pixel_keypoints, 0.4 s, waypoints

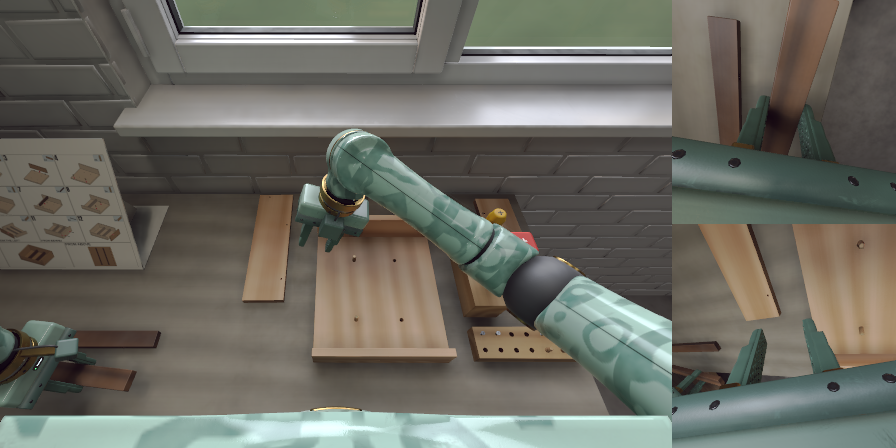R -37 33 579, -32 58 75, 95 23 23, 40. L -445 260 536, 8 57 82, -11 82 -56, 31. Base. Head 0 55. Camera 664, 0 -57 -82

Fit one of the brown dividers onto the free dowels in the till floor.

R488450408441510397474522418 L217655478283701485300666461 B500500500 E500500
